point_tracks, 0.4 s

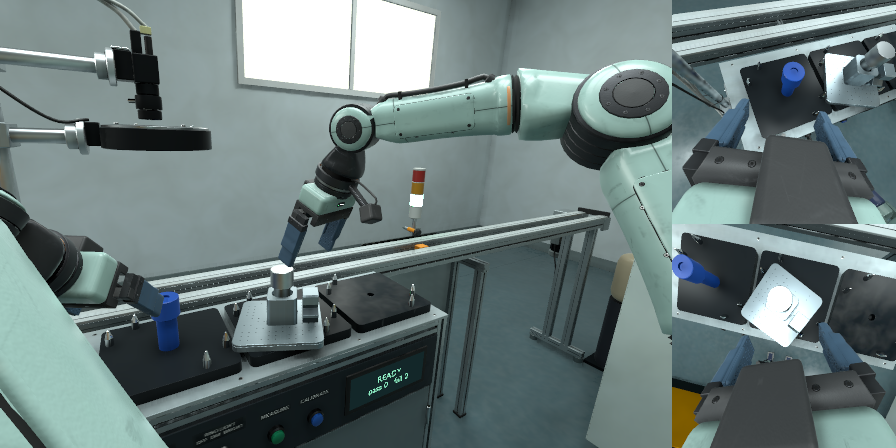R -48 43 591, -35 82 46, 59 -18 78, 94. L -294 105 448, -5 47 88, 100 3 4, 94. Camera 1233, 3 -97 -25
0: (331.2, 188.4, 0.536)
1: (284.3, 256.3, 0.546)
2: (327.4, 240.5, 0.636)
10: (50.4, 271.9, 0.342)
11: (157.2, 303.4, 0.450)
12: (69.1, 301.8, 0.446)

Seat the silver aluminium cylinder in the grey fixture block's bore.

0: (352.1, 182.6, 0.510)
1: (302.6, 254.2, 0.520)
2: (344.9, 238.1, 0.609)
10: (50.4, 271.9, 0.342)
11: (157.1, 303.4, 0.450)
12: (69.0, 301.8, 0.446)
